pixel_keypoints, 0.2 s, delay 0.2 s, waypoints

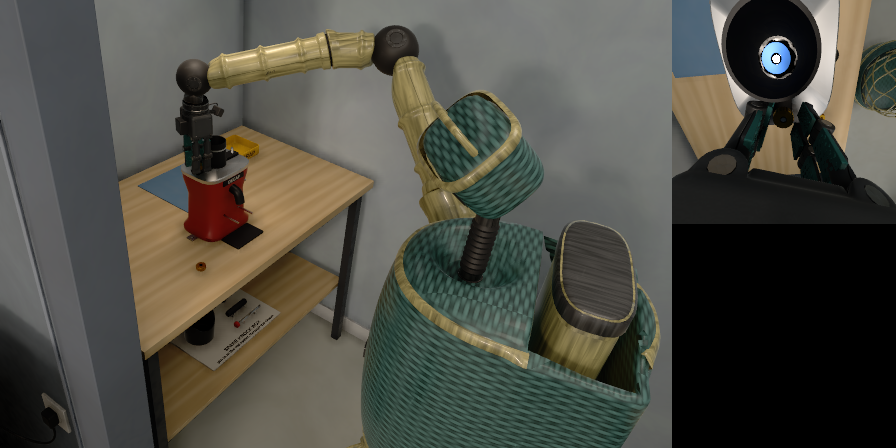R -361 -161 1495, -11 81 57, 57 52 -64, 32. Base. Camera 991, 10 -81 -57

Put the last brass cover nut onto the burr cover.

R359339496358397495365409498 B500500499
